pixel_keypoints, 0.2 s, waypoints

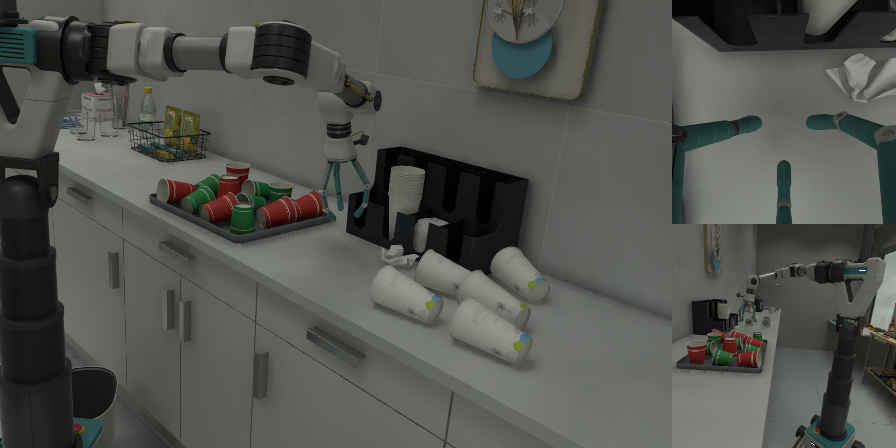R 19 -30 1642, 6 90 43, 21 41 -89, 54, tips 0 -33 199, 29 16 200, -29 17 200. Base. Camera 1486, 8 -95 -31

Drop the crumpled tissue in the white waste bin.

R539426487537485486544502489t500500500i500500500m500500500 B500500500
